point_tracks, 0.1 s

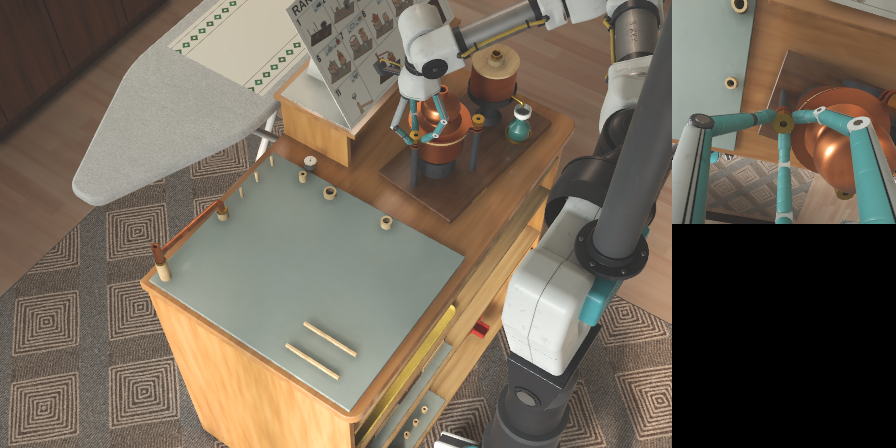R 167 -183 1880, 4 58 81, 79 -52 33, 18, tips 0 -16 198, 12 9 199, -12 8 199. Base. Camera 1615, -4 -58 -81
0: (417.6, 94.9, 1.782)
1: (408.5, 139.5, 1.874)
2: (422.4, 130.6, 1.886)
3: (0.000, -0.016, 0.198)
4: (0.012, 0.009, 0.199)
5: (-0.012, 0.008, 0.199)
base: (0.000, 0.000, 0.000)

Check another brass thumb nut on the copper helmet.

0: (417.3, 94.9, 1.782)
1: (408.1, 139.3, 1.873)
2: (422.0, 131.0, 1.885)
3: (0.001, 0.005, 0.191)
4: (-0.017, 0.000, 0.186)
5: (0.007, -0.021, 0.185)
